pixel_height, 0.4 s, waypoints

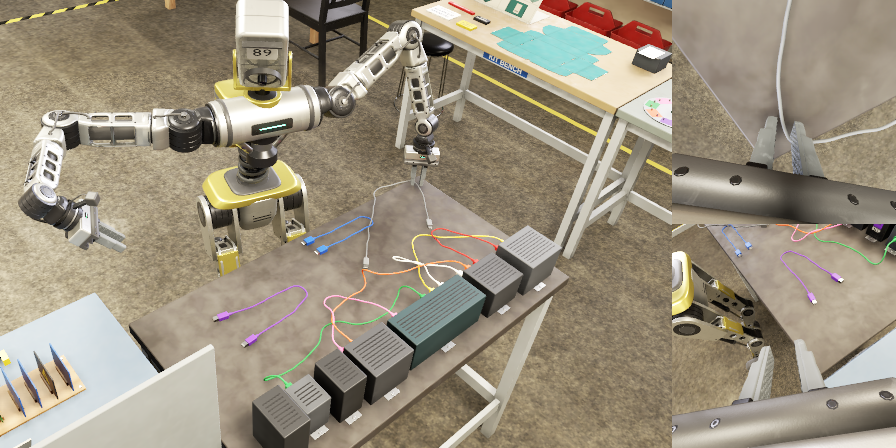R -433 1060 1127, 67 71 20, 29 0 -96, 26. L 368 1274 1730, 0 99 -11, -100 0 3, 18. Base. Camera 1289, 5 65 76, 100 -8 0

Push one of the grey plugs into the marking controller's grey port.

R118241229 L416179022500499500501 B500500500
